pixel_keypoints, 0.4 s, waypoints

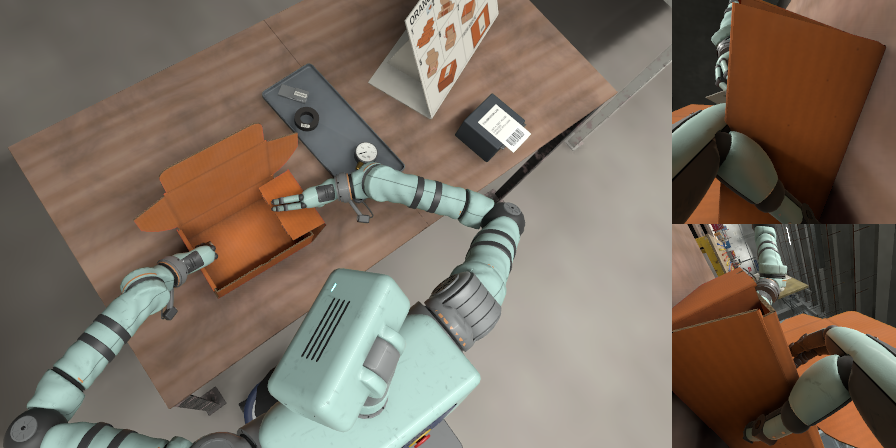R -104 -45 1190, -76 11 64, -62 15 -77, 70, tips 12 -2 104, 18 81 105, 4 78 105. L -287 53 1179, -13 -26 96, -91 41 -1, 32, tips 7 18 100, 15 -28 95, 4 -26 99. Base. Camera 1179, 12 -34 -93

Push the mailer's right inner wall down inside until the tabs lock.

R483470512458465508434473525t501509501i500495501m500497500 L363565508362542507378530506t493489503i500499501m500500500 B500500500
